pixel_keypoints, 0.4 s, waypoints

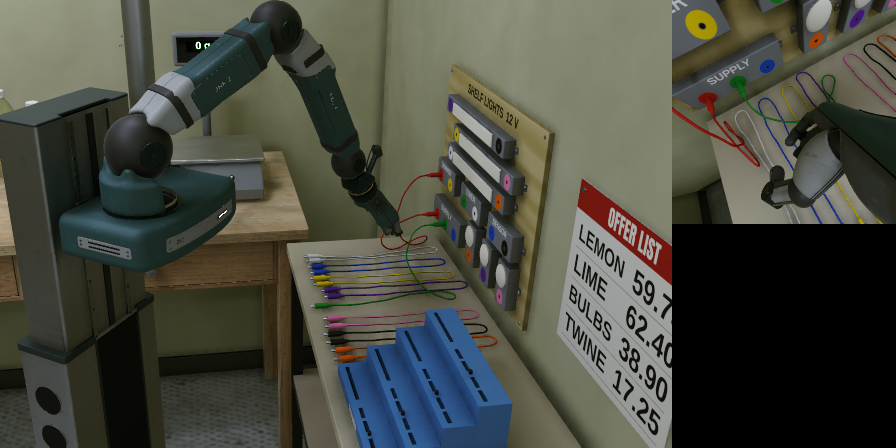R 108 -6 1831, -3 27 96, 67 72 -18, 20, tips 17 23 107, 17 71 107, 6 44 74. Base. Camera 854, 2 -91 -41

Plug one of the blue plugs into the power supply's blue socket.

R538464506520497497532506500t500500500i500500500m500499500 B500500500
